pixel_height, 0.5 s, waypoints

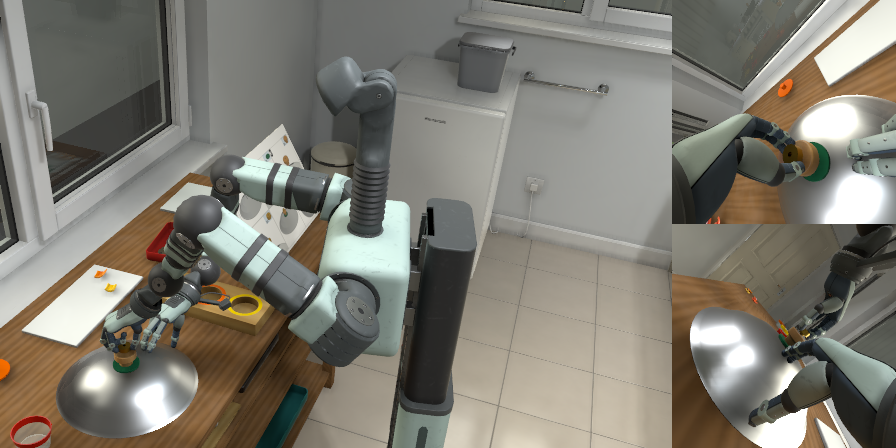R -323 1088 1234, -26 87 -42, -46 -49 -74, 80, tips 13 -7 104, 20 86 105, 5 86 105, -8 33 56. L -378 1017 1145, 0 100 -2, 99 0 13, 20, tips 13 -21 105, 20 -54 106, 6 -54 105, -8 -34 53. Base. Camera 1131, 4 51 86, 100 -7 0

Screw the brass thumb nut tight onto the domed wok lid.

R161347035503500497485t500500500i500500500m500487502r500500500 L123346113501615498485t500490498i499508498m500505498r500500497 B500500500
